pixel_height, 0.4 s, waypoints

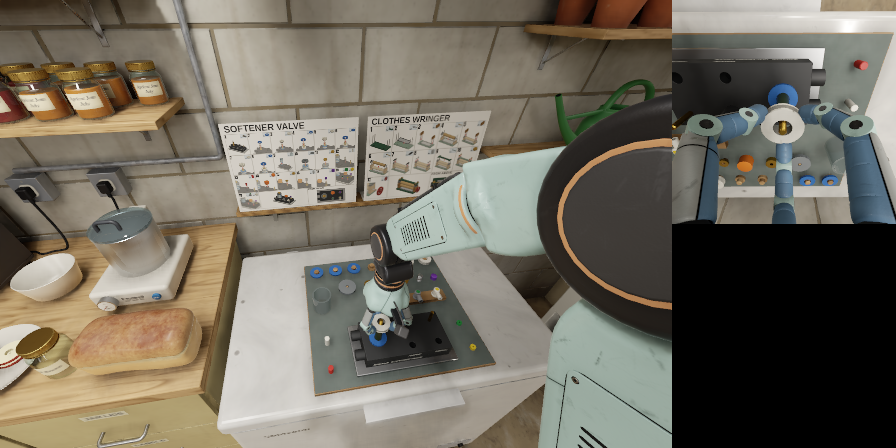R 104 564 335, 0 100 0, -93 0 36, 36, tips 0 -27 147, 22 12 147, -23 13 146. Base. Camera 704, 0 63 78, 100 0 0

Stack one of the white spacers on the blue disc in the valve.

R378327110500500500485t500504499i496496499m503497499 B500500500
